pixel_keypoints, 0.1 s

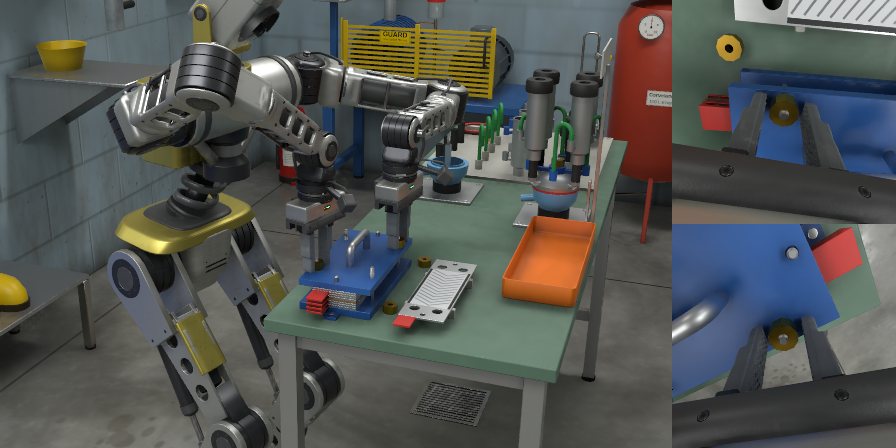R -34 66 1625, 0 93 36, -61 28 -74, 33. L 117 27 1721, 0 93 37, -49 32 -81, 33. Base. Camera 708, 0 -93 -36

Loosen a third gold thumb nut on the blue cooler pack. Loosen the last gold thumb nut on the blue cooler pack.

R479459500494550494466557506 L562430500550524505572516495 B500500500
